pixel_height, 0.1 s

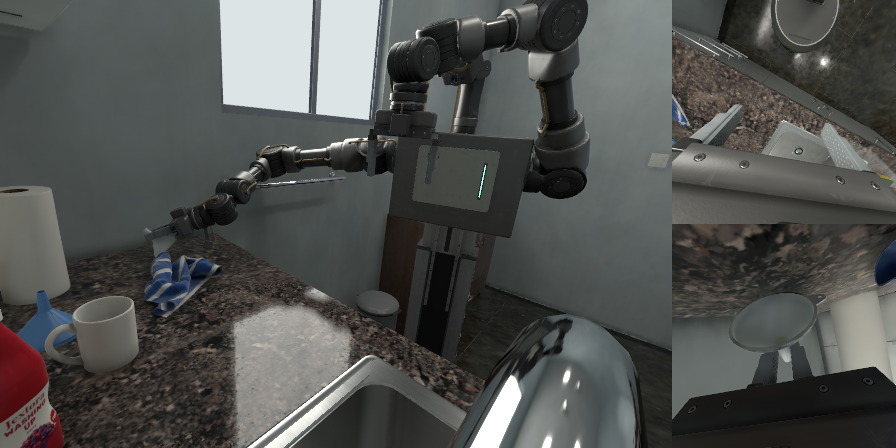R -505 328 850, -90 37 -21, 23 0 -97, 18. L 134 81 645, 0 100 0, 89 0 -45, 110. Camera 396, 2 29 96, 100 -7 0

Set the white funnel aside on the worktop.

R154235066500500500498 L398173314
